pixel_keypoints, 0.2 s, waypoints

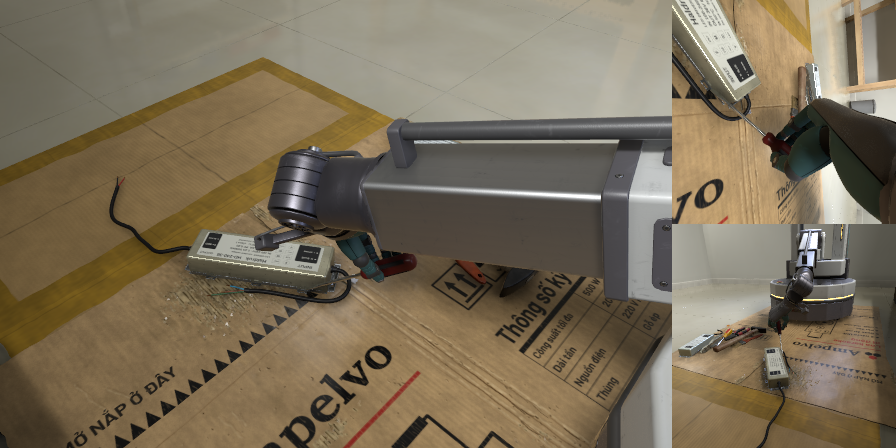R 60 59 750, 45 76 46, 14 -57 81, 16, tips 16 32 122, 22 63 123, 4 63 123, -12 60 119, -27 60 108. Camera 655, 0 -73 -68

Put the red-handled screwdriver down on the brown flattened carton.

R497463492538567502539553485t498521492i498485496m501493497r501494498l500501500
